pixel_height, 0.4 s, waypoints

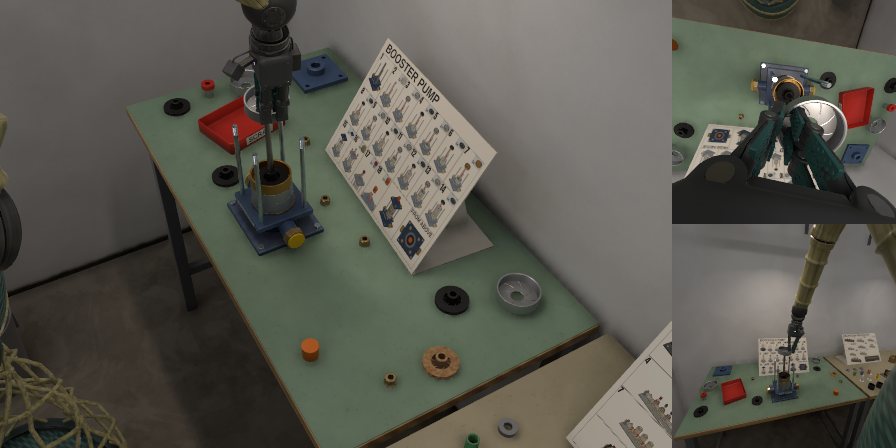R -112 798 1068, -5 99 13, -31 -14 94, 11. Base. Camera 1112, 0 71 70, 100 0 0

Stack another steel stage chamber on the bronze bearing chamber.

R272150219500500501489
